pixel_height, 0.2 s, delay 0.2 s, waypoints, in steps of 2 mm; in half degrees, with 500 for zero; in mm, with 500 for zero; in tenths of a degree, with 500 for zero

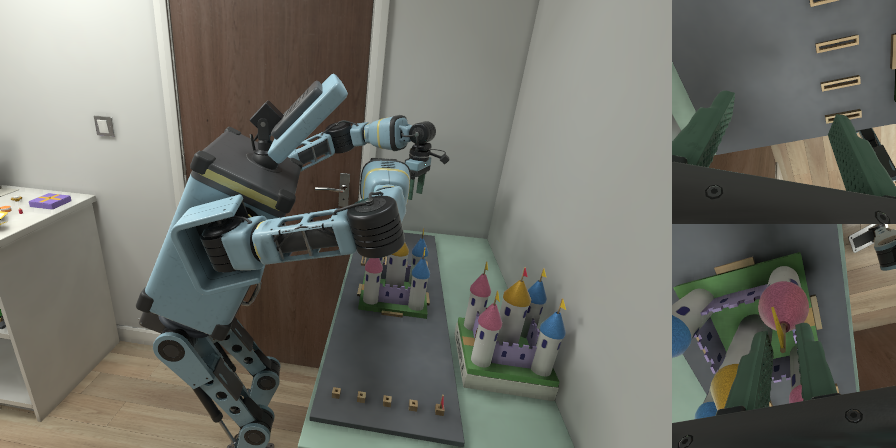R 136 499 1021, 0 100 0, -98 0 18, 19. L 297 456 1354, 0 100 0, -56 0 -83, 74. Base. Camera 1570, 2 40 92, 100 -5 0

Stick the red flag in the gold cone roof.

R376235551500500500500 L414192557500500500500 B499500500
